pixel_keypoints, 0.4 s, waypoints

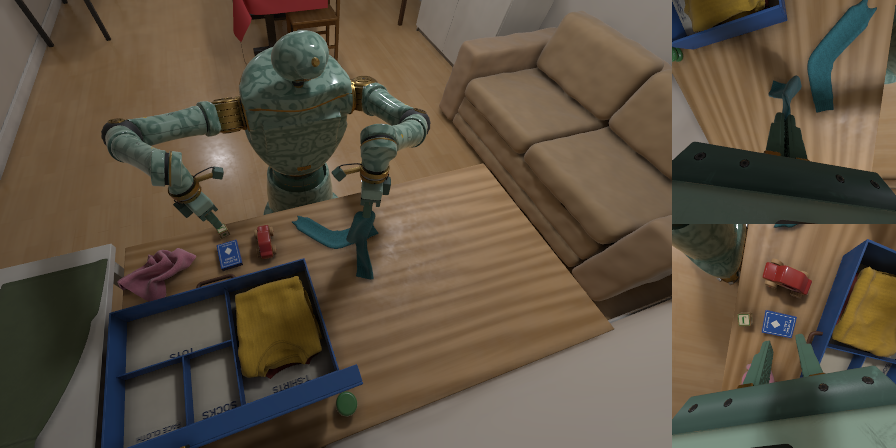R -339 -11 835, 14 53 84, 73 52 -44, 33. L 83 -33 813, -4 68 74, 10 -73 68, 3. Base. Camera 1677, 4 -54 -84

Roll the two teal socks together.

R353453500 L537396473531447479534459473 B500500500
